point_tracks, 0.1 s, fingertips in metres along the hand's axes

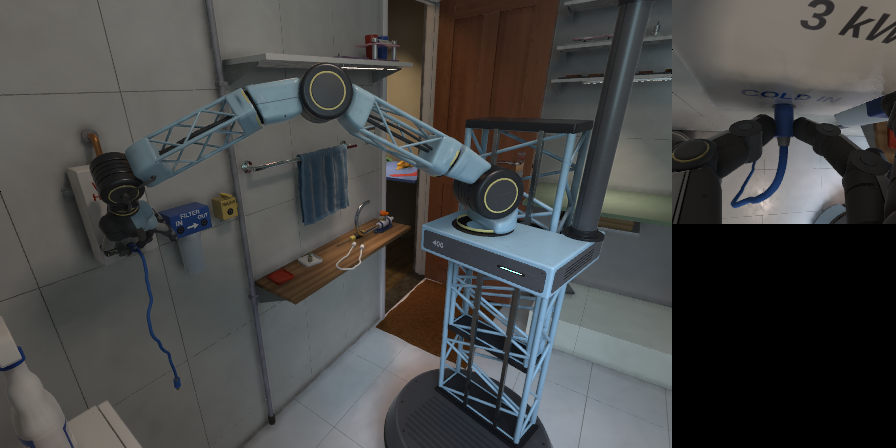R -536 59 911, -34 54 77, 63 -48 61, 12, tips 0 -19 175, 30 96 176, 0 17 177, -30 94 176. Base. Camera 1467, -4 -93 -36
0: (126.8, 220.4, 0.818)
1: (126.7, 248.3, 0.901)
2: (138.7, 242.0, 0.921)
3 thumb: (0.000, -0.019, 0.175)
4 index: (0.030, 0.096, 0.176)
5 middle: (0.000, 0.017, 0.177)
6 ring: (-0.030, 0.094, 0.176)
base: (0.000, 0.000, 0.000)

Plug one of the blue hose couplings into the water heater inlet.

0: (126.8, 220.3, 0.817)
1: (128.9, 247.0, 0.903)
2: (136.4, 243.1, 0.915)
3 thumb: (0.000, -0.001, 0.167)
4 index: (0.030, 0.096, 0.175)
5 middle: (0.000, -0.013, 0.163)
base: (0.000, 0.000, -0.001)
